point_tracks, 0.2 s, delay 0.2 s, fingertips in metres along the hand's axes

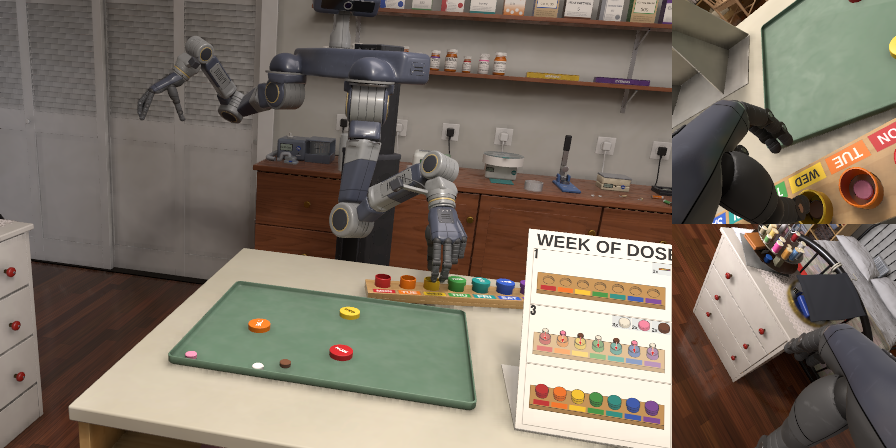R -536 -331 1735, -7 96 27, -93 3 -35, 96, tips 15 -12 123, 21 106 124, 4 106 125, -13 107 122, -28 104 102. L 216 102 1230, -7 96 27, -8 -28 96, 52, tips 14 -13 125, 24 -80 125, 7 -80 125, -10 -41 66, -21 -39 60. Base. Camera 1290, 7 -96 -27
0: (160.9, 75.7, 1.703)
1: (180.8, 116.5, 1.755)
2: (141.5, 115.1, 1.714)
3 thumb: (0.015, -0.012, 0.123)
4 index: (0.021, 0.106, 0.124)
5 middle: (0.004, 0.106, 0.125)
6 ring: (-0.013, 0.107, 0.122)
7 little: (-0.028, 0.104, 0.102)
10: (440.3, 216.7, 1.197)
11: (429.7, 263.8, 1.264)
12: (437.8, 275.6, 1.195)
13 thumb: (0.014, -0.013, 0.125)
14 index: (0.024, -0.080, 0.125)
15 middle: (0.007, -0.080, 0.125)
16 ring: (-0.010, -0.041, 0.066)
17 little: (-0.021, -0.039, 0.060)
base: (0.000, 0.000, 0.000)

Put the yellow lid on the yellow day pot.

0: (161.0, 75.7, 1.703)
1: (180.9, 116.5, 1.756)
2: (141.6, 115.1, 1.715)
10: (405.6, 219.9, 1.152)
11: (396.4, 268.6, 1.219)
12: (402.9, 281.1, 1.150)
13 thumb: (0.015, -0.013, 0.125)
16 ring: (-0.010, -0.041, 0.065)
17 little: (-0.021, -0.039, 0.059)
